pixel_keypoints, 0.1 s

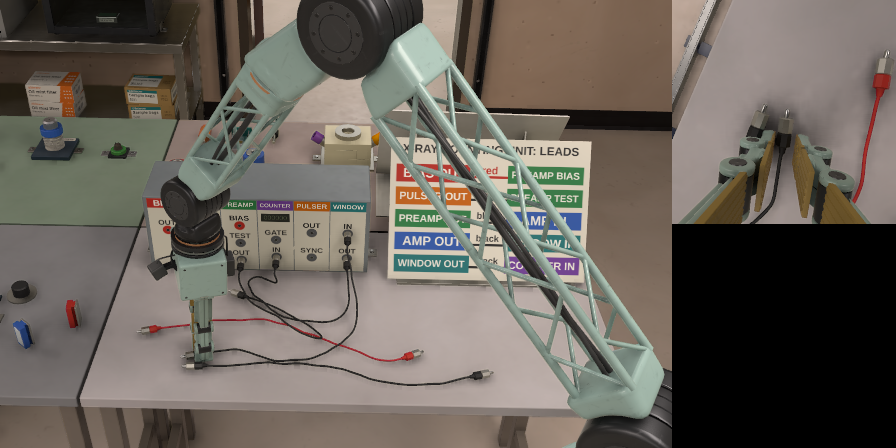R -252 229 1491, -7 82 57, -29 -56 77, 21. Camera 1087, 2 -81 -58

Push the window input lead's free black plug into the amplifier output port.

R364606499367684505366673494
